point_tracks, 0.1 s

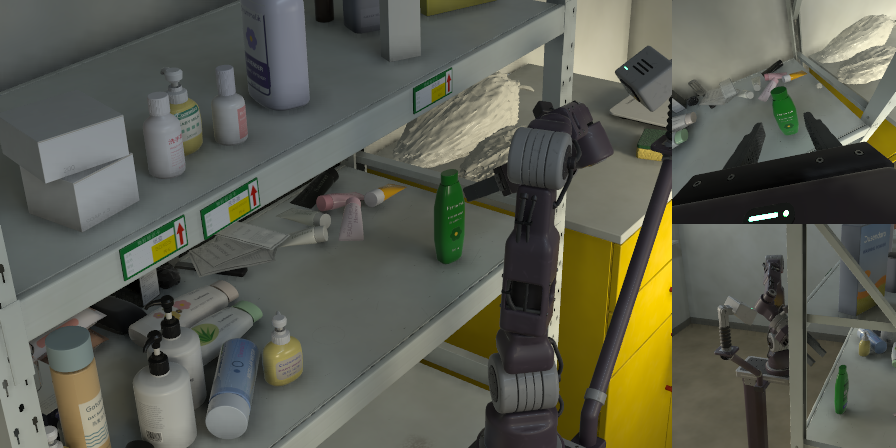R 251 -62 1844, -46 19 87, 81 -31 50, 63. Camera 2068, -5 -88 -48
0: (532.3, 168.1, 1.740)
1: (468.5, 192.8, 1.823)
2: (506.0, 177.9, 1.865)

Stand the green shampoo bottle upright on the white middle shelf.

done
